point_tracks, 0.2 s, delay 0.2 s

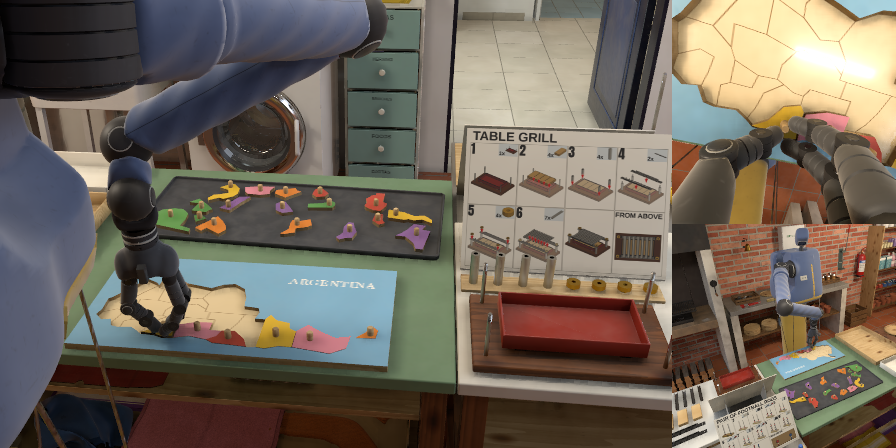R -326 183 1346, 7 86 51, 100 -9 2, 0, tips 0 -12 177, 15 15 179, -15 7 177. Base. Camera 1670, -2 -86 -50
0: (147.3, 268.1, 1.285)
1: (154.6, 321.9, 1.346)
2: (165.6, 320.9, 1.346)
3: (0.000, -0.012, 0.177)
4: (0.015, 0.015, 0.179)
5: (-0.015, 0.007, 0.177)
base: (0.000, 0.000, 0.000)

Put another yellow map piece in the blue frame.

0: (147.6, 269.5, 1.283)
1: (154.9, 323.3, 1.344)
2: (165.7, 322.3, 1.345)
3: (0.000, -0.008, 0.175)
4: (0.015, 0.010, 0.177)
5: (-0.015, 0.007, 0.176)
